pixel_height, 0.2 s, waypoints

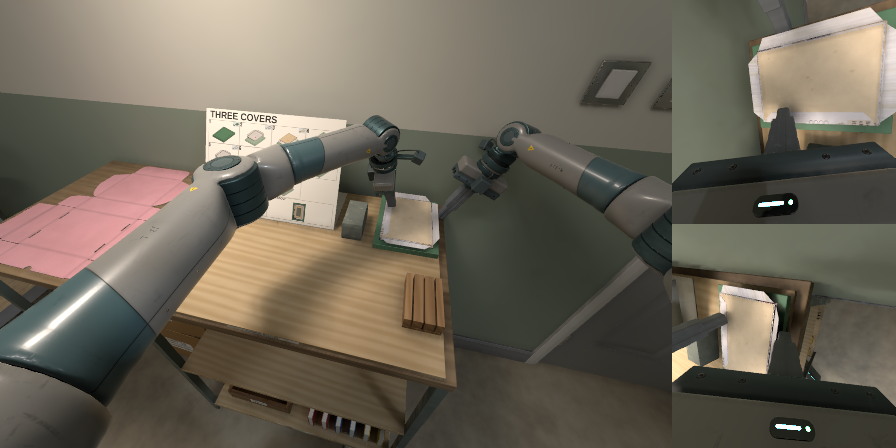R 310 495 613, -41 91 10, 88 42 -22, 0. L 166 483 653, 27 92 29, -16 34 -93, 0. Base. Camera 540, 0 66 75, 100 0 0

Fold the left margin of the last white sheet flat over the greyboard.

R438208057500501501500 L390202054500500500500 B500500500
